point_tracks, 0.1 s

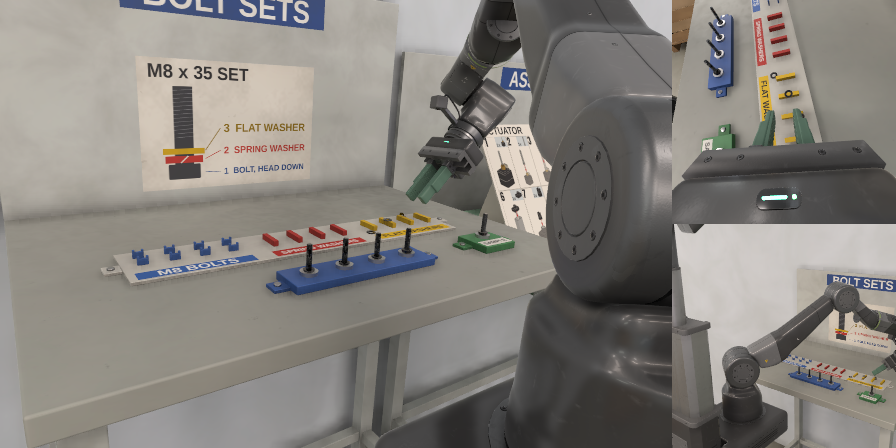R 151 -54 894, -62 76 -18, -49 -20 85, 25. Base. Camera 1116, 6 -96 -29
0: (456.6, 144.8, 0.916)
1: (426.3, 195.1, 0.875)
2: (410.6, 191.5, 0.914)
base: (0.000, 0.000, 0.000)

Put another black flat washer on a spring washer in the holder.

0: (456.5, 155.1, 0.949)
1: (424.6, 199.8, 0.902)
2: (408.6, 195.1, 0.938)
